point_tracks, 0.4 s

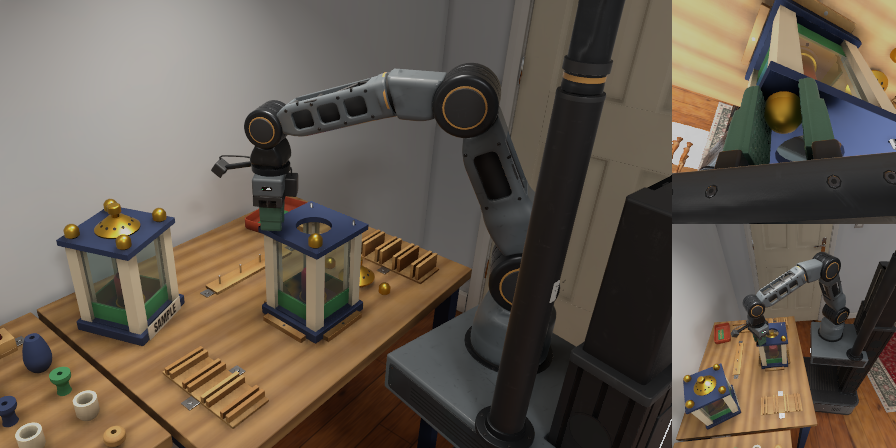R -120 -8 1094, -3 88 48, 6 -47 88, 25. Base. Camera 1516, 2 -88 -48
0: (269.8, 159.7, 1.037)
1: (269.7, 224.4, 1.075)
2: (273.5, 213.4, 1.114)
base: (0.000, 0.000, 0.000)

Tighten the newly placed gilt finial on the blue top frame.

0: (270.3, 158.6, 1.037)
1: (269.0, 225.4, 1.067)
2: (274.1, 210.8, 1.120)
